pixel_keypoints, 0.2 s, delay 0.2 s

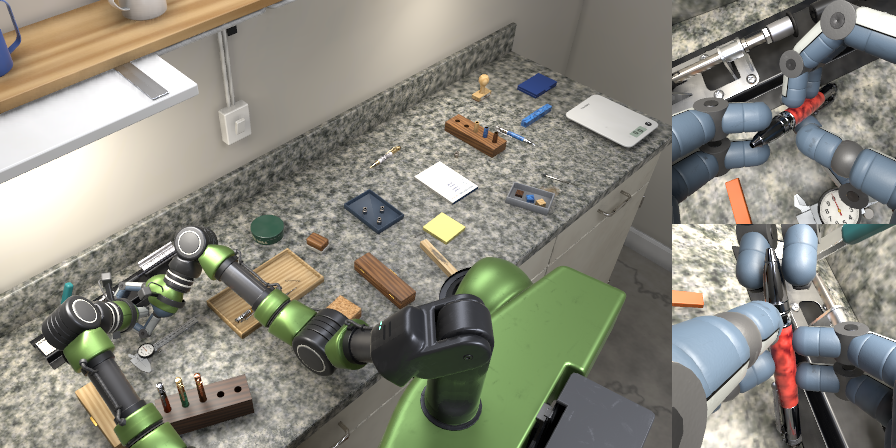R -463 197 1459, -89 42 19, -39 -90 18, 9, tips 0 -13 128, 12 13 131, -12 13 130. L -460 191 1425, -30 12 95, 95 -11 31, 13, tips 0 16 129, 12 -15 131, -12 -15 130. Base. Camera 1206, -1 -72 -70

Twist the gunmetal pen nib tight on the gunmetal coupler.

R331603500285643501282630499t500503499i500497499m500497498 L259634488282632489270637495t500500500i500500500m500500500
